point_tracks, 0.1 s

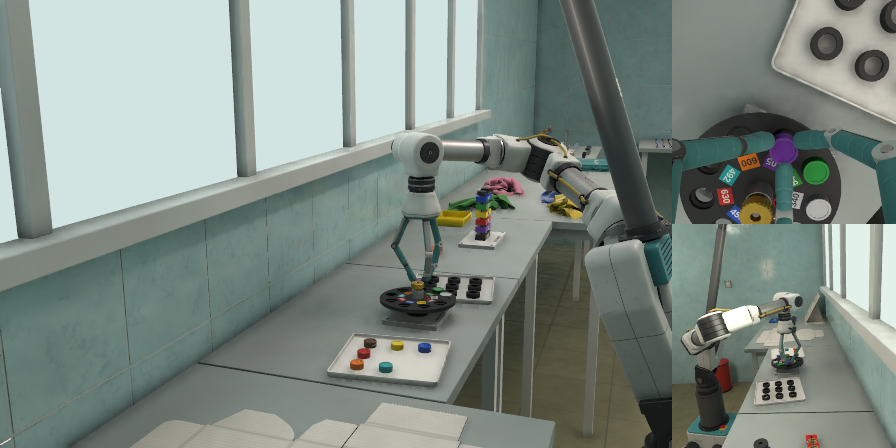R 193 124 1633, 2 98 22, 94 6 -34, 19, tips 0 -16 198, 13 8 199, -15 9 199. Base. Camera 1361, -2 -98 -21
0: (420.3, 226.2, 1.607)
1: (411.5, 277.2, 1.640)
2: (428.6, 278.6, 1.627)
3: (0.000, -0.016, 0.198)
4: (0.013, 0.008, 0.199)
5: (-0.015, 0.009, 0.199)
base: (0.000, 0.000, 0.000)

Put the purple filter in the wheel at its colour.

0: (420.3, 229.8, 1.609)
1: (414.7, 280.9, 1.639)
2: (425.4, 281.8, 1.631)
3: (0.000, -0.003, 0.193)
4: (-0.008, -0.004, 0.190)
5: (0.007, -0.003, 0.190)
